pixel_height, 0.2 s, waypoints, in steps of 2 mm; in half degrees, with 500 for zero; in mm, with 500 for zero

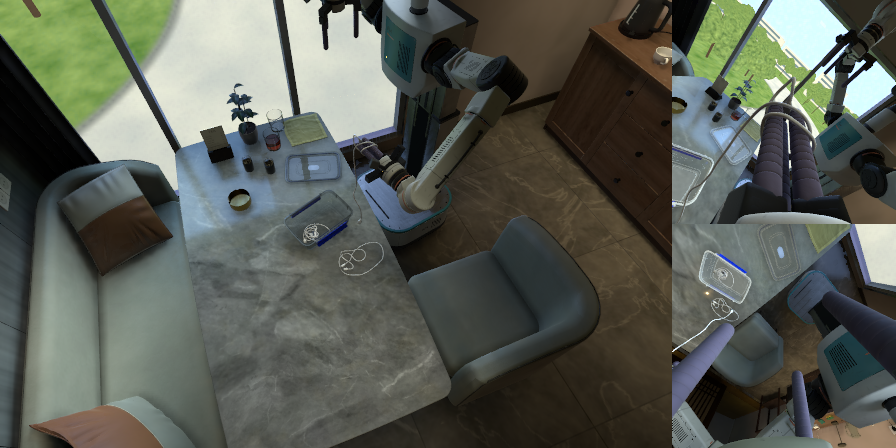R -36 780 1252, 0 100 0, -51 0 86, 116. L 41 907 879, -60 -7 80, 50 -81 30, 10. Camera 2218, -4 84 54, 100 5 0

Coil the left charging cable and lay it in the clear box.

R335034719500500500500 L361143656510497505497
